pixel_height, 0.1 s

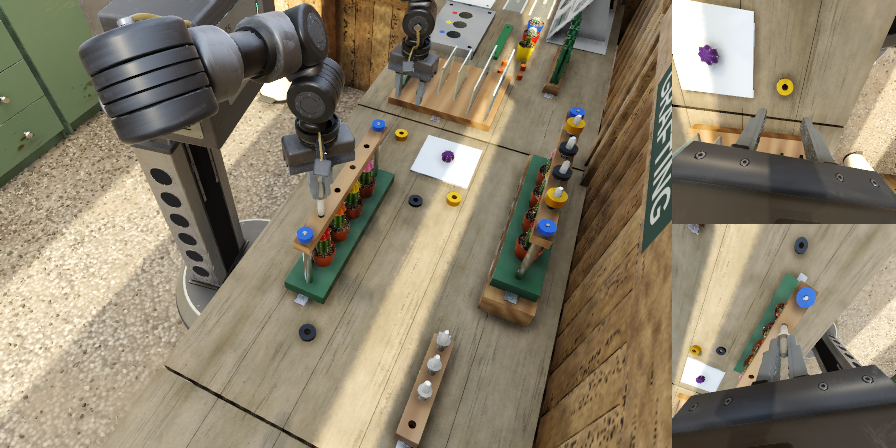R -30 607 567, 0 100 0, -95 0 -32, 11. L 184 726 1005, 0 100 0, -86 0 51, 48. Camera 847, 0 78 63, 100 0 0

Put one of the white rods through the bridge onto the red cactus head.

R320195225500500500489 L408095121
